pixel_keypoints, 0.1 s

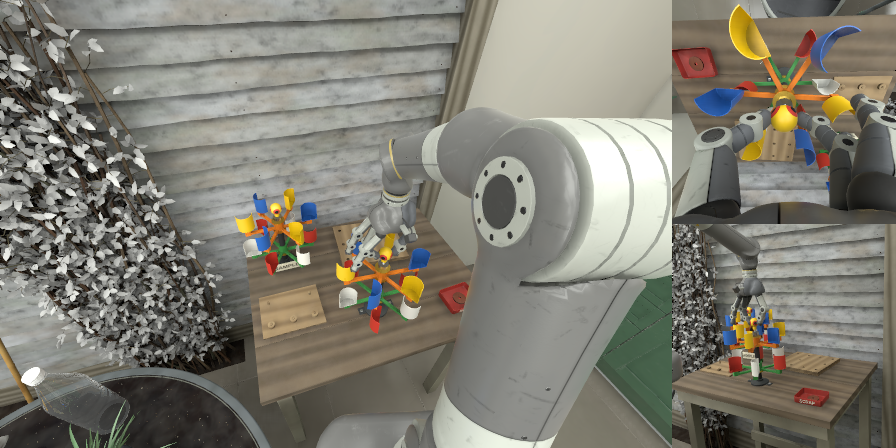R 134 74 750, 0 74 68, -97 15 -16, 30, tips 0 -28 175, 30 95 176, 0 25 178, -30 94 176. Base. Camera 841, 0 -74 -68

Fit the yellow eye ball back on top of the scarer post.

R554490503554539501542542504t500524491i500500500m500466486r500500500 B500500500
